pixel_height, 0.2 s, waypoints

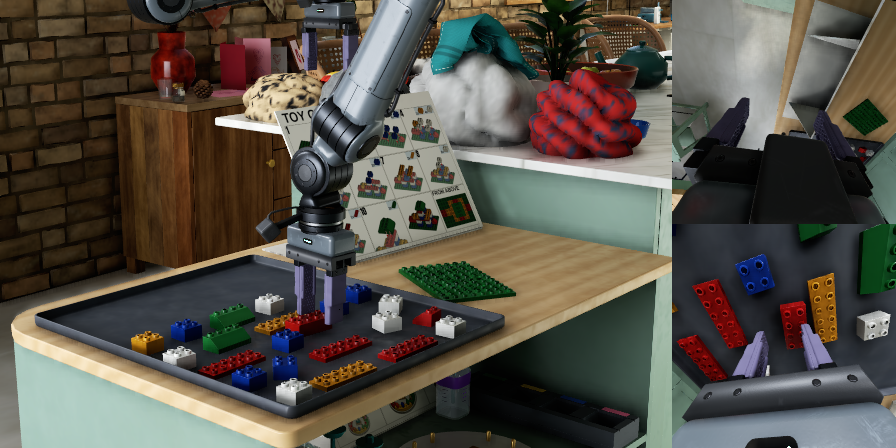R -26 502 1546, -2 100 2, -70 -3 72, 48. L -13 215 2212, 0 100 0, 74 0 -68, 94. Base. Camera 540, 0 24 97, 100 0 0

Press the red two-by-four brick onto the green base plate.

R318317026498500498501 L328064326500500500500 B500500500
